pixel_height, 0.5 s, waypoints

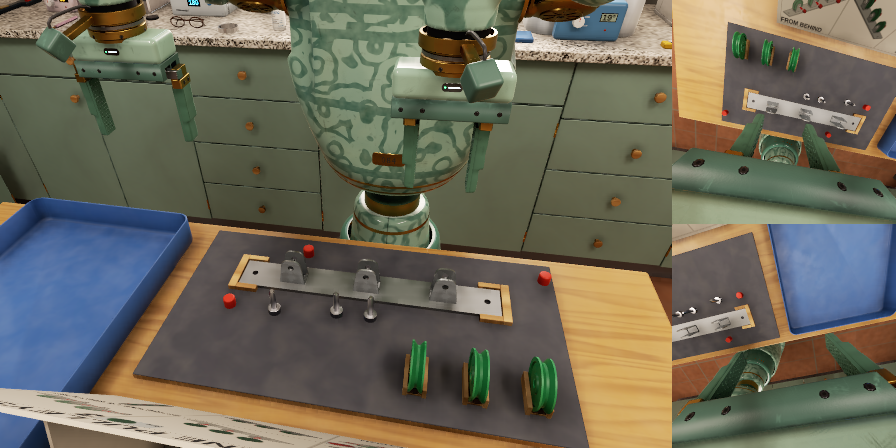R -256 283 568, 0 100 0, -98 0 19, 110. L 107 283 434, 0 100 -6, -98 1 19, 54. Base. Camera 522, -1 62 78, 100 2 0

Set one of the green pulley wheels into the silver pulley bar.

R146126239 L421318109489501503500 B500500500
